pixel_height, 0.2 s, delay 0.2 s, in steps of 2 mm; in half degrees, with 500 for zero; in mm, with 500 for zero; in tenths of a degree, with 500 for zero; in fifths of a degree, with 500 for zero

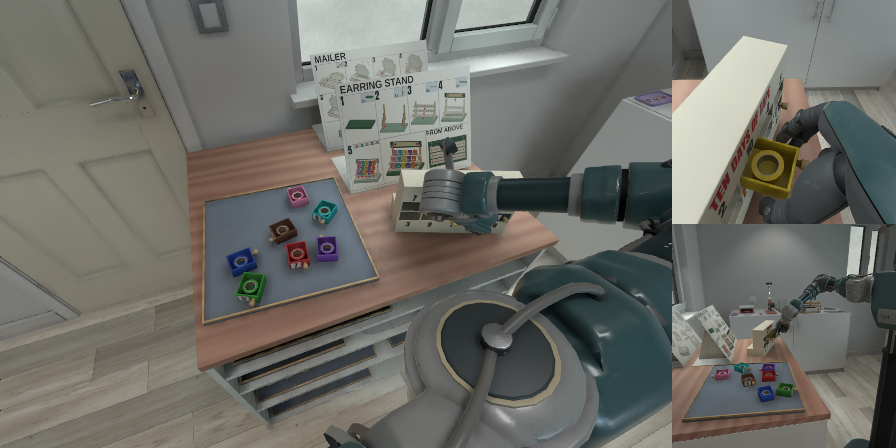R 291 496 474, 4 86 51, 100 0 -7, 56, tips 14 12 124, 23 82 126, 6 82 125, -10 41 61, -22 40 55. Base. Head -50 48. Camera 1420, 0 74 67, 100 0 0

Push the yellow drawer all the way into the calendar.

R465225464500500500501t501500500i500501500m500500500r500498504l501498503 B500500500
